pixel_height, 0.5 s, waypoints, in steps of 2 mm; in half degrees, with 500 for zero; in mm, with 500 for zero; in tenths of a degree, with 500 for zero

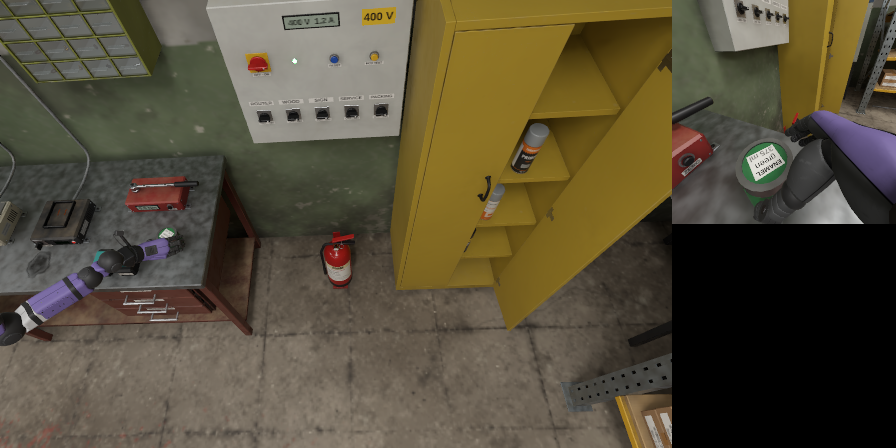R -745 1289 719, -9 76 64, 99 0 14, 93, tips 15 -9 122, 21 103 119, 4 104 123, -12 105 119, -29 101 98. Base. Camera 2236, -5 86 51, 100 6 0

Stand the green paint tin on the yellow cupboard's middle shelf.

R170237460500500500489t500510500i500497501m500491500r500490500l501494503
